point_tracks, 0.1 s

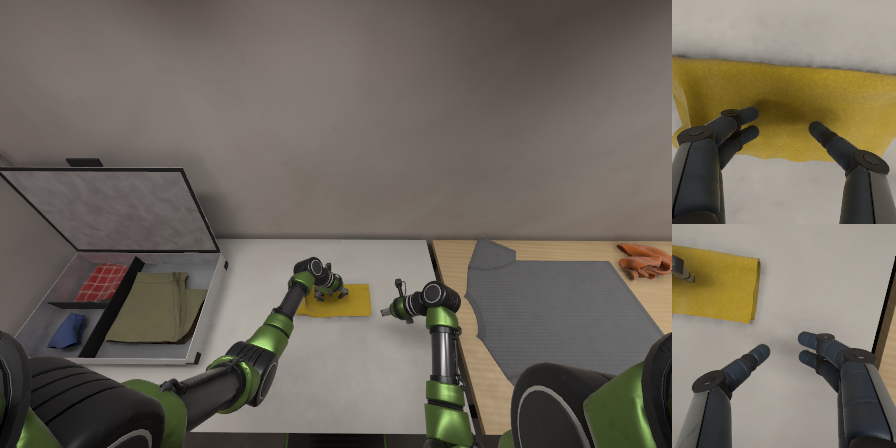R 205 291 864, 0 35 93, 97 -24 9, 31, tips 0 -24 146, 12 24 147, -12 24 146. L -19 287 999, 0 62 79, 100 -1 1, 54, tips 0 36 145, 12 -35 147, -12 -35 146. Base. Head 0 52. Camera 1003, 0 -62 -79
0: (404.2, 306.3, 0.752)
1: (388.1, 310.0, 0.861)
2: (402.0, 306.0, 0.866)
3: (0.000, -0.024, 0.146)
4: (0.012, 0.024, 0.147)
5: (-0.012, 0.024, 0.146)
10: (329.7, 282.5, 0.905)
11: (339.6, 295.5, 1.000)
12: (320.8, 295.7, 0.999)
13: (0.000, 0.036, 0.145)
14: (0.012, -0.035, 0.147)
15: (-0.012, -0.035, 0.146)
base: (0.000, 0.000, 0.000)
head: (0.002, 0.906)

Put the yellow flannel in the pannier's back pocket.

0: (407.8, 309.4, 0.740)
1: (391.2, 312.0, 0.851)
2: (404.9, 307.2, 0.856)
3: (0.000, -0.025, 0.146)
4: (0.012, 0.024, 0.146)
10: (330.2, 284.1, 0.916)
11: (340.0, 296.7, 1.011)
12: (321.4, 297.0, 1.010)
